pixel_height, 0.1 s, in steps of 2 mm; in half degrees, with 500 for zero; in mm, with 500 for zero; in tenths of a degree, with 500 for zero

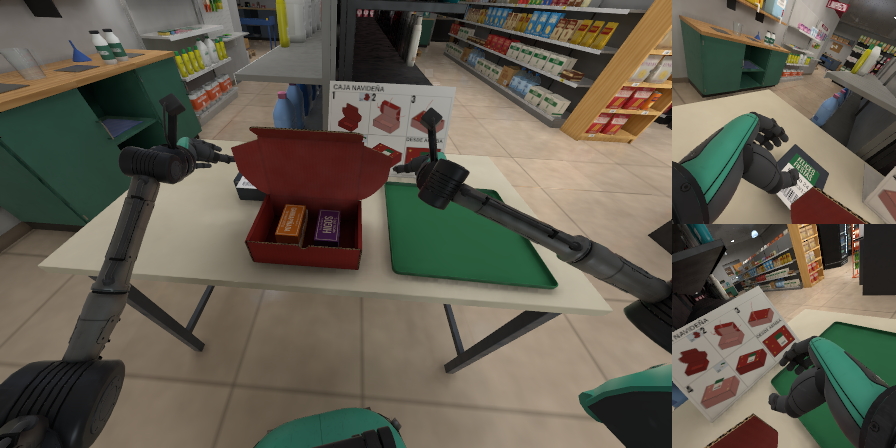R 188 293 498, -39 53 76, 88 -2 47, 46, tips 15 17 124, 21 77 125, 4 77 125, -13 78 121, -28 80 109. L -280 294 528, 49 54 69, 81 2 -59, 45, tips 15 -18 124, 21 -77 125, 4 -78 125, -12 -78 122, -27 -80 109. Base. Camera 1266, 2 71 70, 100 -3 0

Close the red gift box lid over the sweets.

R405165486499500500500t500500500i500500500m500500500r500501500l500501500 L223155486499500500501t500500500i500499500m500500500r500499500l500500500 B500500500
